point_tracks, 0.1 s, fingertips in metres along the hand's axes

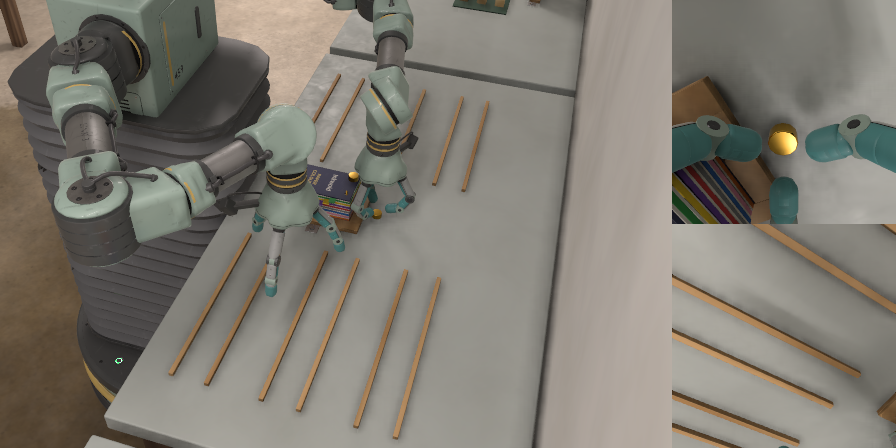R -75 45 1180, -2 72 69, 30 -66 69, 142, tips 0 -82 147, 71 41 147, -71 41 147. L 79 -29 1408, -3 72 69, 98 17 -14, 30, tips 0 23 133, 20 -12 133, -20 -11 133. Base. Camera 968, 2 -72 -69
0: (286.6, 195.2, 1.097)
1: (270.3, 287.0, 1.124)
2: (304.9, 217.9, 1.236)
3 thumb: (0.000, -0.082, 0.147)
4 index: (0.071, 0.041, 0.147)
5 middle: (-0.071, 0.041, 0.147)
10: (380.6, 159.1, 1.325)
11: (388.9, 210.3, 1.404)
12: (363.4, 206.0, 1.411)
13 thumb: (0.000, 0.023, 0.133)
14 index: (0.020, -0.012, 0.133)
15 middle: (-0.020, -0.011, 0.133)
base: (0.000, 0.000, 0.000)

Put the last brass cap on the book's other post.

0: (286.6, 195.2, 1.097)
1: (270.4, 287.0, 1.124)
2: (304.9, 217.9, 1.236)
10: (380.5, 164.6, 1.335)
11: (388.8, 215.1, 1.414)
12: (363.5, 210.8, 1.421)
15 middle: (-0.019, -0.011, 0.133)
